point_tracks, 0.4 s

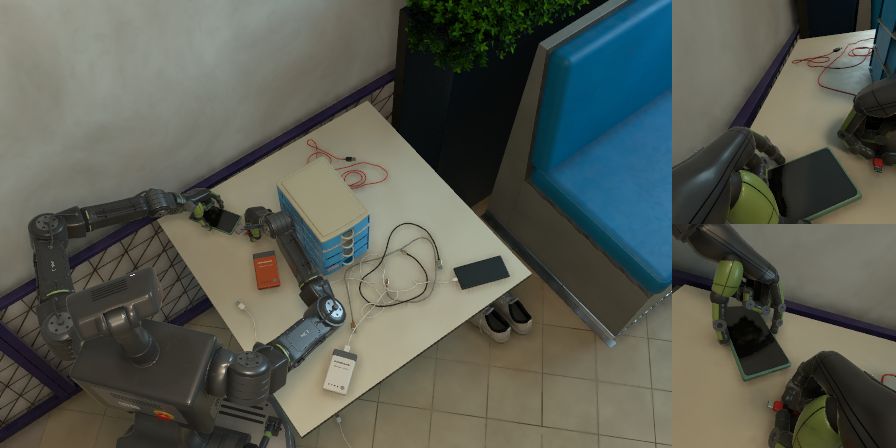R -261 28 2095, -28 56 78, -33 -82 47, 1, tips 18 35 105, 19 57 107, 7 44 69, -10 41 61, -21 40 55. L -368 -27 2107, 41 58 70, -40 81 -44, 47, tips 18 -3 124, 15 -85 125, 6 -45 63, -10 -43 56, -22 -42 51. Base. Camera 1812, -2 -50 -86
0: (256.2, 209.3, 2.001)
1: (249.6, 235.1, 2.090)
2: (247.8, 229.4, 2.100)
3: (0.018, 0.035, 0.105)
4: (0.019, 0.057, 0.107)
5: (0.007, 0.044, 0.069)
6: (-0.010, 0.041, 0.061)
7: (-0.021, 0.040, 0.055)
10: (192.1, 189.9, 2.023)
11: (208.6, 223.1, 2.093)
12: (219.1, 205.5, 2.122)
13: (0.018, -0.003, 0.124)
14: (0.015, -0.085, 0.125)
15: (0.006, -0.045, 0.063)
16: (-0.010, -0.043, 0.056)
17: (-0.022, -0.042, 0.051)
base: (0.000, 0.000, 0.000)

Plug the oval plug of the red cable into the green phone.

0: (256.1, 209.4, 1.998)
1: (249.1, 234.6, 2.088)
2: (247.7, 229.0, 2.098)
3: (0.018, 0.039, 0.104)
4: (0.020, 0.051, 0.105)
5: (0.007, 0.044, 0.064)
6: (-0.010, 0.041, 0.058)
7: (-0.021, 0.041, 0.052)
10: (190.4, 194.4, 2.019)
11: (209.0, 224.7, 2.094)
12: (216.1, 210.6, 2.118)
13: (0.015, -0.014, 0.125)
14: (0.016, -0.073, 0.125)
